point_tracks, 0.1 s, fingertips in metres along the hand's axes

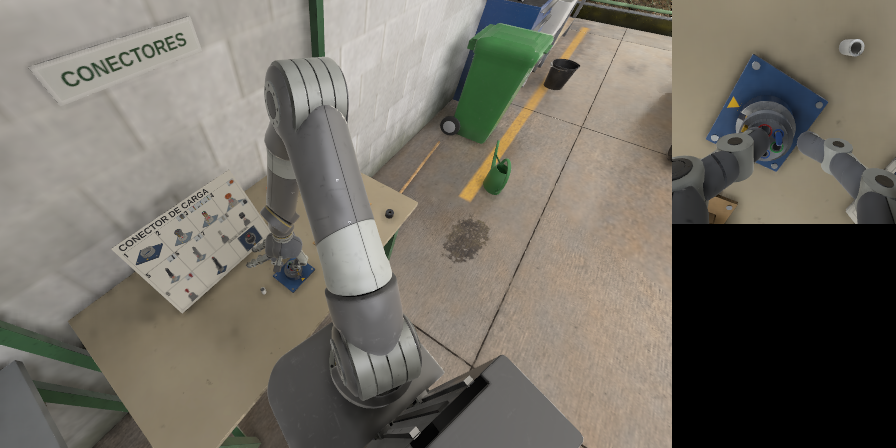R -171 138 972, -8 59 80, -99 -17 3, 23, tips 0 -25 176, 30 119 162, 0 22 178, -30 120 161. Base. Camera 943, 0 -60 -80
0: (283.3, 244.4, 0.876)
1: (291.8, 264.0, 0.972)
2: (279.5, 261.8, 0.973)
3 thumb: (0.000, -0.025, 0.176)
4 index: (0.030, 0.119, 0.162)
5 middle: (0.000, 0.022, 0.178)
6 ring: (-0.030, 0.120, 0.161)
base: (0.000, 0.000, 0.000)

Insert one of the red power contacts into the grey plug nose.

0: (283.2, 240.9, 0.864)
1: (291.7, 261.0, 0.960)
2: (279.3, 258.8, 0.961)
3 thumb: (0.000, -0.025, 0.175)
4 index: (0.030, 0.123, 0.158)
6 ring: (-0.030, 0.125, 0.157)
base: (0.000, 0.000, -0.001)
